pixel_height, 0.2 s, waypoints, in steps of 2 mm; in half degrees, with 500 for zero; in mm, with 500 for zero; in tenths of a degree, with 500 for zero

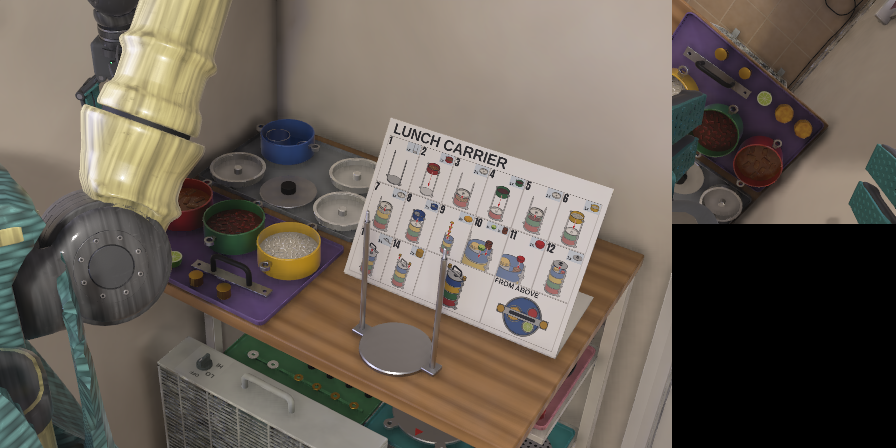R -322 787 1372, 0 100 1, -98 0 17, 112. Base. Camera 1985, 1 59 81, 100 -2 0

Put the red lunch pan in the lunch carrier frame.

R129119599500500500501 B553498463
